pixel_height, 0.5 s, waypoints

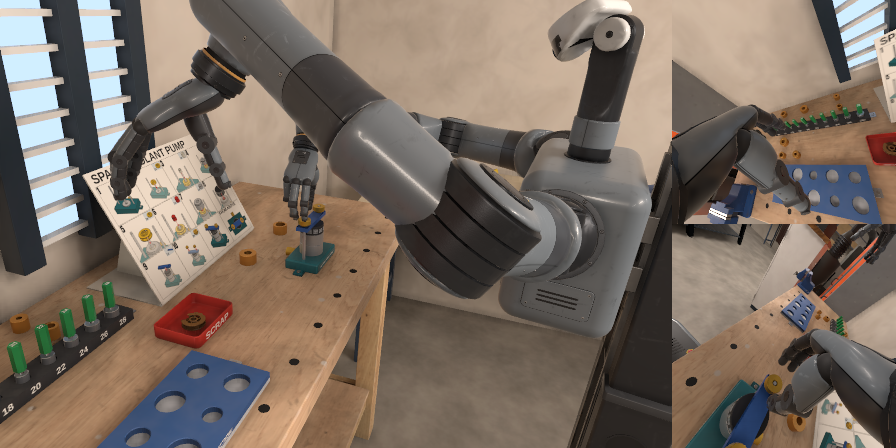R -52 433 1052, 0 100 -1, -24 -1 -97, 48, tips 17 15 124, 26 79 125, 6 79 124, -13 40 67. L -196 215 599, 0 100 0, 98 0 19, 96, tips 17 13 122, 29 -106 123, 6 -107 125, -18 -107 121. Base. Camera 588, 2 41 91, 100 -5 0

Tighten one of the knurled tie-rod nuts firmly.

R304217132500500500474t500513500i499487500m500487500r500500499 L174180373500500500500 B500500499
